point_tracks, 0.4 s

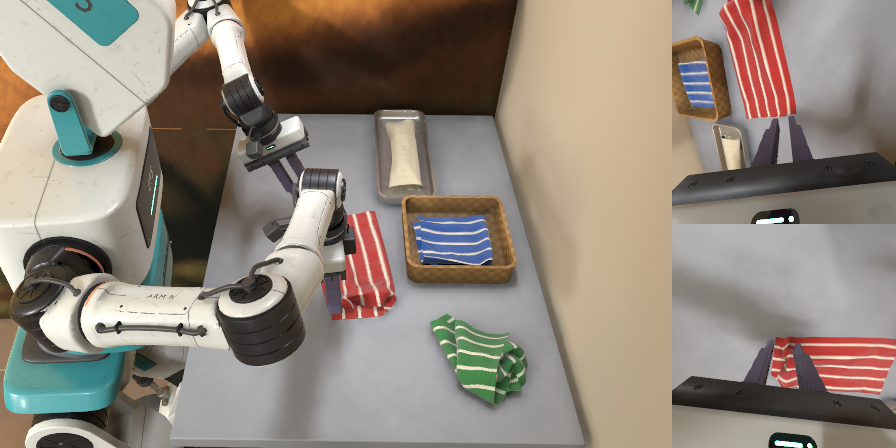R -4 130 1167, 7 71 70, -9 -70 71, 36. L -62 -57 1328, 40 67 63, -91 36 20, 18. Base. Camera 938, 0 -73 -68
0: (327.6, 250.4, 1.082)
1: (334.3, 308.5, 1.147)
2: (331.3, 283.9, 1.187)
10: (277.3, 151.2, 1.252)
11: (295.9, 198.2, 1.332)
12: (312.7, 191.2, 1.324)
base: (0.000, 0.000, 0.000)

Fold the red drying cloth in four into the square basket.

0: (332.6, 244.0, 1.052)
1: (335.7, 304.4, 1.117)
2: (338.1, 279.0, 1.156)
10: (284.3, 151.0, 1.241)
11: (299.2, 200.2, 1.319)
12: (317.9, 191.1, 1.317)
